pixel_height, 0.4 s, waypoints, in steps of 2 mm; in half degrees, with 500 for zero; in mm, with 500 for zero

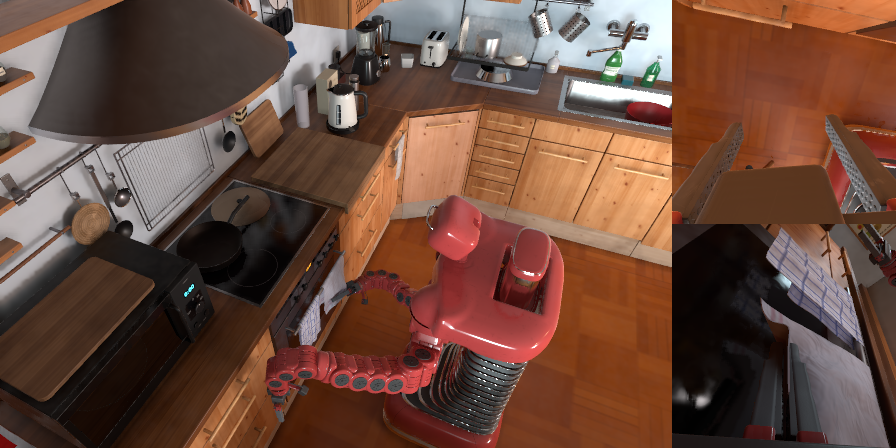R -62 1666 1231, -75 -19 -64, 48 -82 -32, 2. L -221 1498 669, -1 100 0, 16 0 99, 80. Camera 2206, -2 69 72, 100 3 0

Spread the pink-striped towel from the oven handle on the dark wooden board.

R342298300488503484498 L284405355500500500500
